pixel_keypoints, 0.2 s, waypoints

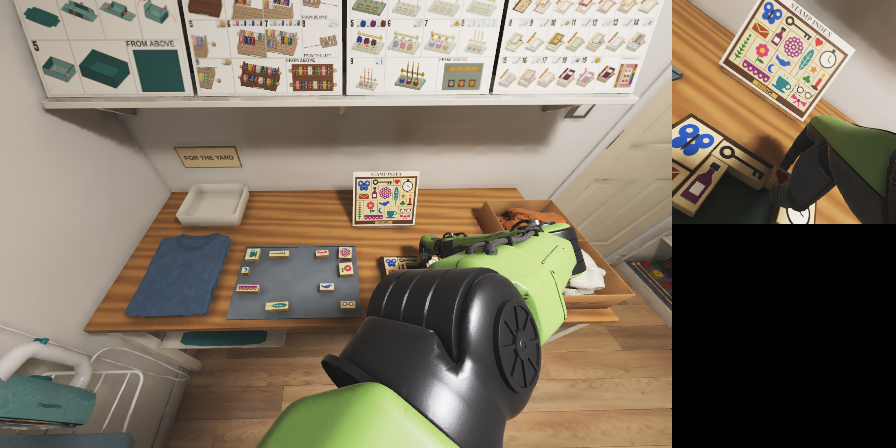R 327 124 911, -1 67 75, -1 -75 67, 12, tips 15 27 125, 15 64 125, 6 44 72, -10 40 63. Base. Head -52 49. Camera 828, 0 -66 -75

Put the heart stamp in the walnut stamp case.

R594521505585553510584546501t500503500i500499500m500500501r500500501 B500500500 E501500
